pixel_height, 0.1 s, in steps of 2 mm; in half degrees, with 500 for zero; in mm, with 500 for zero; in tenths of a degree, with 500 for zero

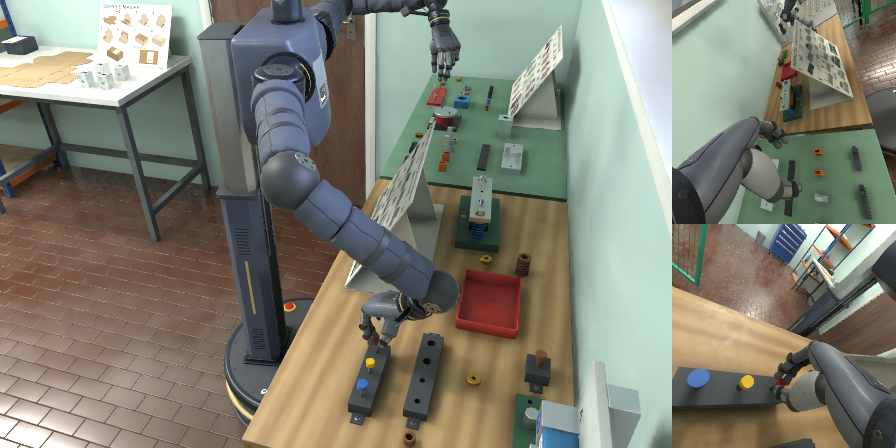R 54 811 772, -5 100 5, -72 -7 69, 6, tips 15 38 124, 24 58 125, 6 58 125, -10 40 62, -21 40 56. L 296 579 1656, 0 100 0, -20 0 98, 57, tips 15 -11 124, 24 -82 125, 6 -83 126, -10 -40 66, -21 -40 59. Base. Camera 1672, -2 56 83, 100 4 0

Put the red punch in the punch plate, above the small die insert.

R377339431500500500494t501510497i499494498m499495498r500500497l500500498 L438072547500500500499t500500500i500500500m500500500r500500500l500500500 B500500500
